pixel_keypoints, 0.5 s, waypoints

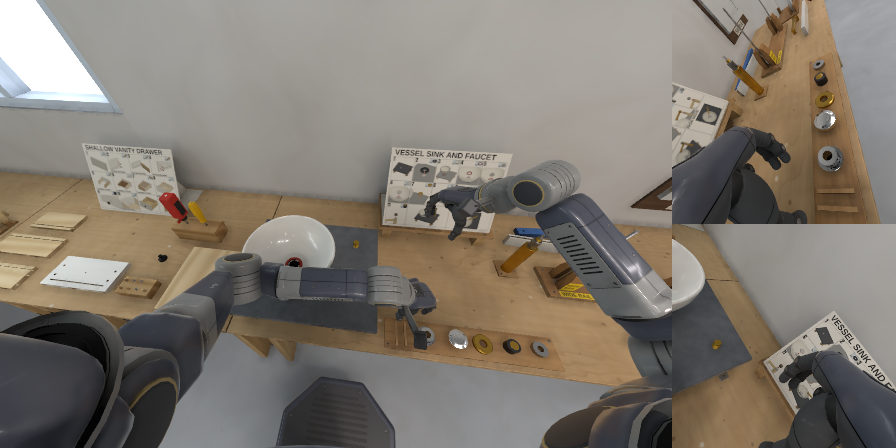R 270 -2 576, 0 65 76, -36 -71 61, 70, tips 15 4 125, 23 89 126, 6 89 125, -10 40 66, -21 39 60. L 204 239 603, 0 66 75, -94 25 -22, 56, tips 15 -11 124, 23 -82 125, 6 -82 125, -10 -40 66, -22 -39 60. Base. Camera 1540, 0 -65 -76

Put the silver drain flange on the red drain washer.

R622444501614517501592480501t500500500i500500500m500500500r500500500l500500500 L615629559587662547607641555t500499500i500499500m500500501r500500500l500501500 B500500500
